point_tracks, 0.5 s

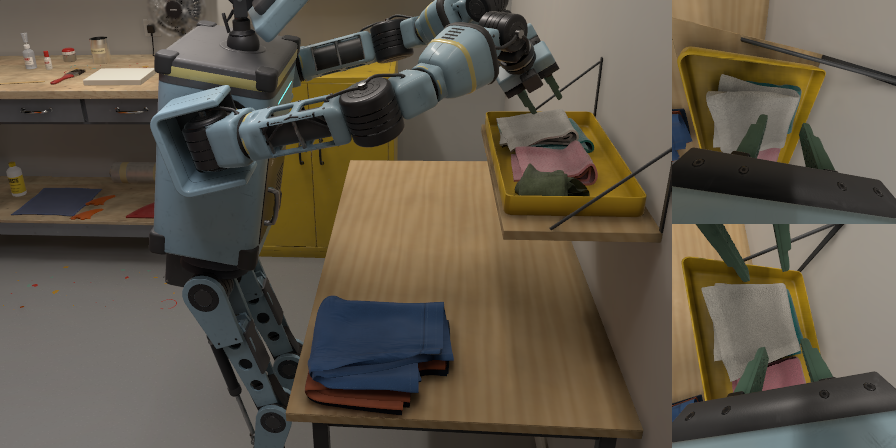R 427 -254 1472, 57 50 65, 81 -47 -34, 46. L 438 -306 1580, 54 83 16, 82 -47 -34, 46. Base. Camera 1717, -4 -89 -45
0: (519.9, 61.3, 1.394)
1: (528.6, 107.8, 1.484)
2: (557.9, 90.7, 1.461)
10: (506.5, 36.5, 1.561)
11: (547.6, 75.9, 1.569)
12: (520.4, 91.8, 1.591)
base: (0.000, 0.000, 0.000)

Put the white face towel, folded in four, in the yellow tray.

0: (488.1, 46.9, 1.368)
1: (499.9, 94.9, 1.458)
2: (530.5, 75.2, 1.433)
10: (476.4, 20.5, 1.562)
11: (519.7, 57.9, 1.567)
12: (492.4, 75.8, 1.591)
